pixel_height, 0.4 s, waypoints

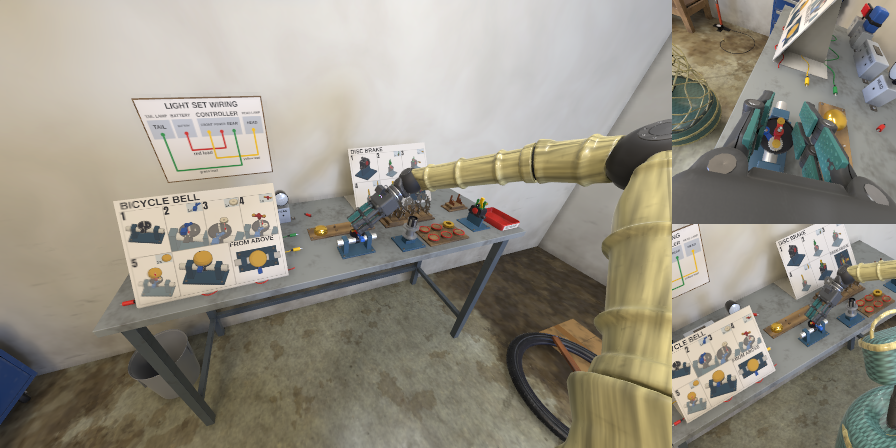R 73 421 652, -78 57 -25, -30 0 95, 36. Camera 543, 0 55 84, 100 0 0

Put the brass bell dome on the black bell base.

R352215142504498492500
